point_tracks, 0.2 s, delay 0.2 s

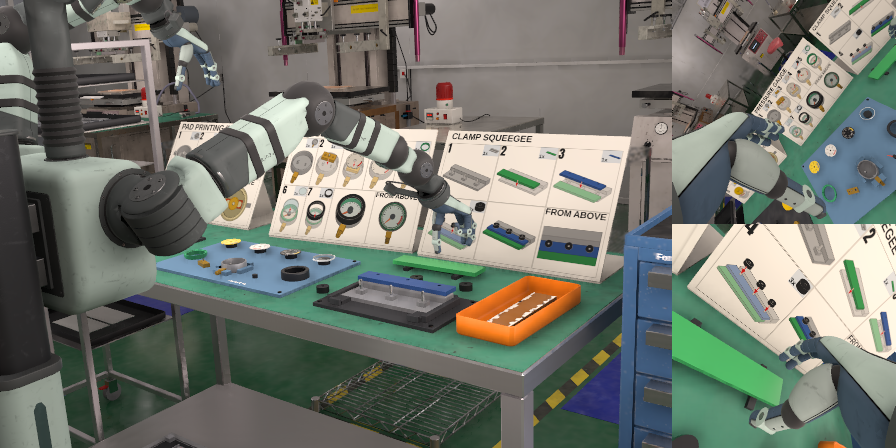R 236 41 1577, 8 96 26, 82 -21 54, 65, tips 12 1 104, 20 78 105, 5 78 105, -9 34 55. L -284 -288 1585, 6 97 24, -64 22 -74, 81, tips 13 10 103, 18 -89 104, 3 -89 105, -11 -90 102. Base. Camera 1298, -6 -97 -24
0: (448.8, 185.4, 1.546)
1: (435.6, 247.6, 1.554)
2: (466.3, 238.4, 1.600)
3: (0.012, 0.001, 0.104)
4: (0.020, 0.078, 0.105)
5: (0.005, 0.078, 0.105)
6: (-0.009, 0.034, 0.055)
10: (190.3, 21.9, 1.557)
11: (177.0, 84.5, 1.548)
12: (214.9, 80.3, 1.622)
13: (0.013, 0.010, 0.103)
14: (0.018, -0.089, 0.104)
15: (0.003, -0.089, 0.105)
16: (-0.011, -0.090, 0.102)
base: (0.000, 0.000, 0.000)

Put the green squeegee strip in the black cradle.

0: (443.9, 196.0, 1.580)
1: (435.6, 257.8, 1.580)
2: (456.5, 246.5, 1.643)
3: (0.012, 0.000, 0.104)
10: (190.6, 21.9, 1.557)
11: (177.3, 84.5, 1.548)
12: (215.2, 80.3, 1.622)
